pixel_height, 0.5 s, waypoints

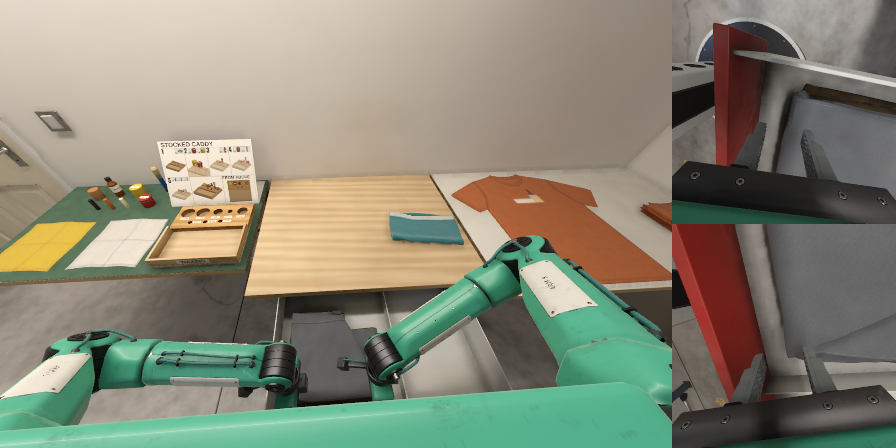R 107 766 107, 0 99 -16, -8 16 98, 45. L -110 764 90, 6 99 -14, -6 15 99, 42. Base. Camera 879, 0 71 70, 100 0 0

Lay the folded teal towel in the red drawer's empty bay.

R374384144507500501500 L293391146508500501500 B500500500
